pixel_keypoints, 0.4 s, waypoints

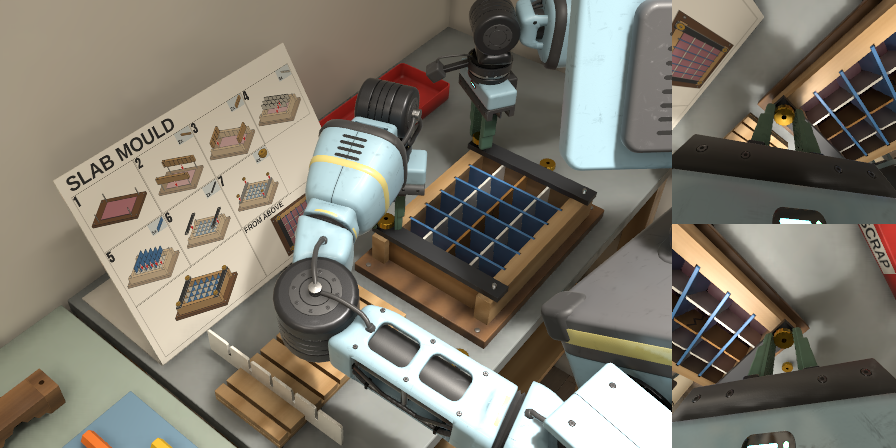R 241 -147 1395, 3 72 70, -30 -66 69, 26. L 75 -7 1263, 3 71 71, 99 6 -11, 26. Base. Camera 971, -2 -71 -70

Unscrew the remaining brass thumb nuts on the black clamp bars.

R650276500649369509637363491 L550401500554487505543496495 B500500500
